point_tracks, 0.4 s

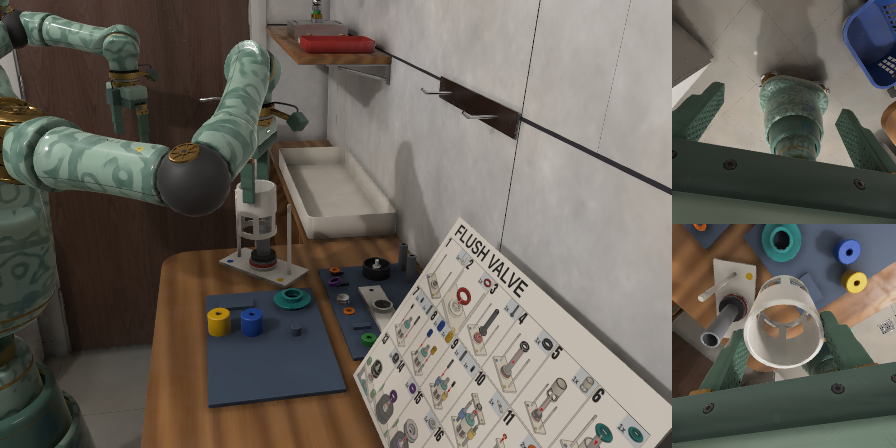R -142 -63 1040, -3 91 40, -19 39 -90, 69. L -501 -220 1431, -3 91 41, 73 30 -61, 110. Base. Camera 594, 3 -91 -40
0: (253.4, 121.4, 0.992)
1: (262.8, 179.7, 1.080)
2: (247.0, 196.5, 1.000)
10: (124.9, 83.5, 1.382)
11: (144.6, 138.5, 1.391)
12: (117.1, 127.7, 1.471)
base: (0.000, 0.000, 0.000)

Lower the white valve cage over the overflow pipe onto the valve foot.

0: (257.2, 99.5, 1.066)
1: (266.8, 156.3, 1.152)
2: (250.2, 169.0, 1.078)
10: (124.7, 83.6, 1.382)
11: (144.4, 138.6, 1.391)
12: (117.0, 127.9, 1.471)
base: (0.000, 0.000, 0.001)
